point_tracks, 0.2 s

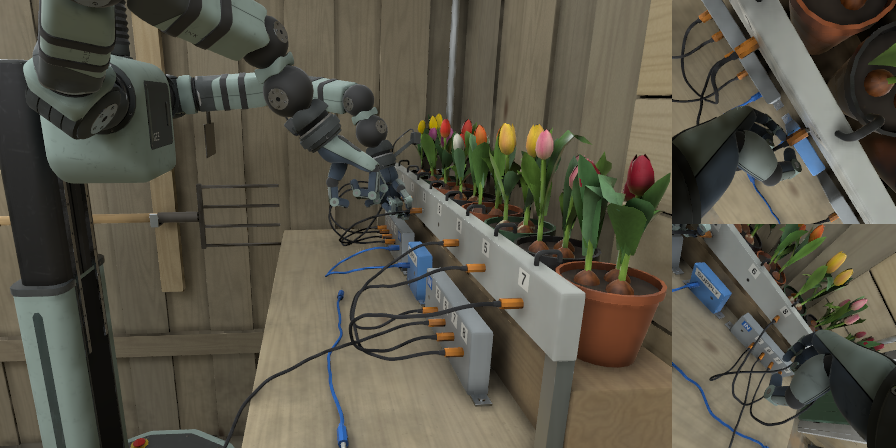R 32 -23 713, 2 97 26, 100 -3 5, 12, tips 14 22 90, 14 57 91, 5 36 62, -8 34 55. L 159 -21 1002, 43 72 -55, 6 -63 -78, 7, tips 13 -25 89, 15 -51 91, 6 -38 52, -8 -36 46. Base. Camera 1198, -1 -97 -26
0: (355.4, 128.9, 0.682)
1: (345.4, 208.4, 0.712)
2: (366.4, 207.8, 0.714)
3: (0.014, 0.022, 0.090)
4: (0.014, 0.057, 0.091)
5: (0.005, 0.036, 0.062)
6: (-0.008, 0.034, 0.055)
10: (381.7, 176.6, 1.068)
11: (409.6, 209.3, 0.992)
12: (407.4, 217.2, 1.013)
13: (0.013, -0.025, 0.089)
14: (0.015, -0.051, 0.091)
15: (0.006, -0.038, 0.052)
16: (-0.008, -0.036, 0.046)
base: (0.000, 0.000, 0.000)

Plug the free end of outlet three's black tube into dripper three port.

0: (355.0, 128.6, 0.682)
1: (345.1, 208.1, 0.712)
2: (365.9, 207.5, 0.714)
3: (0.014, 0.021, 0.090)
10: (378.4, 176.0, 1.068)
11: (406.3, 207.8, 0.990)
12: (403.7, 217.4, 1.015)
13: (0.014, -0.022, 0.090)
14: (0.014, -0.056, 0.091)
15: (0.006, -0.037, 0.058)
16: (-0.008, -0.035, 0.051)
